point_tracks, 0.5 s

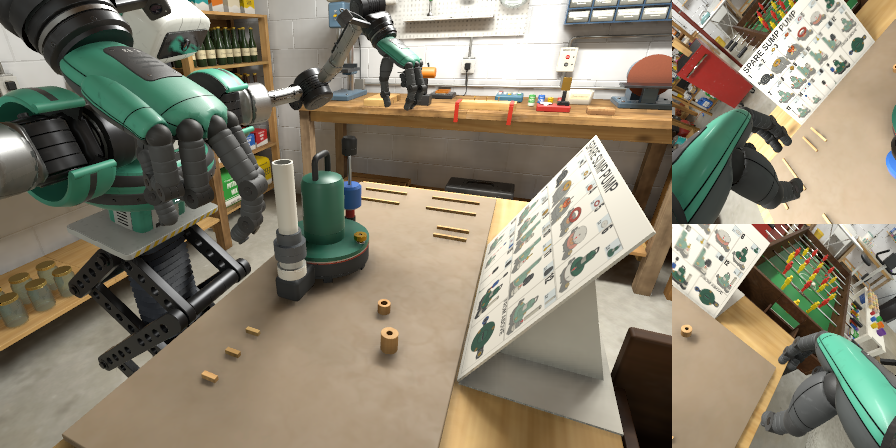R -110 -7 320, 3 90 43, 94 12 -32, 62, tips 15 8 125, 23 85 126, 7 86 126, -10 40 66, -21 39 60. L 141 -275 860, 2 90 43, -74 -28 62, 42, tips 15 -18 124, 23 -76 126, 6 -75 125, -10 -40 66, -21 -39 59. Base. Camera 1254, -3 -90 -43
0: (172.8, 59.5, 0.267)
1: (164.3, 209.6, 0.333)
2: (246.1, 220.9, 0.307)
3: (0.015, 0.008, 0.125)
4: (0.023, 0.085, 0.126)
5: (0.007, 0.086, 0.126)
6: (-0.010, 0.040, 0.066)
7: (-0.021, 0.039, 0.060)
10: (400.4, 42.4, 0.808)
11: (386.1, 100.1, 0.879)
12: (409.2, 102.4, 0.841)
13: (0.015, -0.018, 0.124)
14: (0.023, -0.076, 0.126)
15: (0.006, -0.075, 0.125)
16: (-0.010, -0.040, 0.066)
17: (-0.021, -0.039, 0.059)
base: (0.000, 0.000, 0.000)

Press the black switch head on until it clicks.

0: (172.9, 59.4, 0.268)
1: (164.2, 209.4, 0.333)
2: (246.1, 220.8, 0.307)
5: (0.007, 0.085, 0.125)
10: (420.2, 41.7, 0.835)
11: (403.8, 98.1, 0.901)
12: (429.4, 99.5, 0.873)
